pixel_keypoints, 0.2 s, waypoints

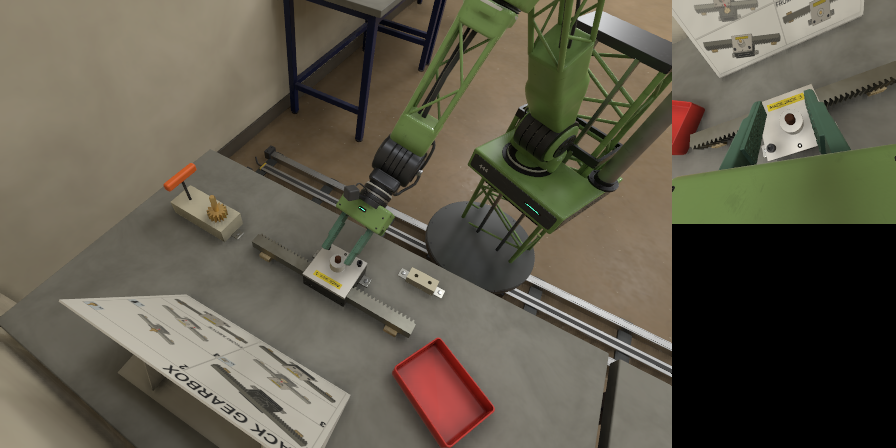R 0 67 765, -55 83 6, -77 -53 35, 50. Base. Camera 763, 4 -59 -81

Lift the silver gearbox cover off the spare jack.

R529483520 B500500500
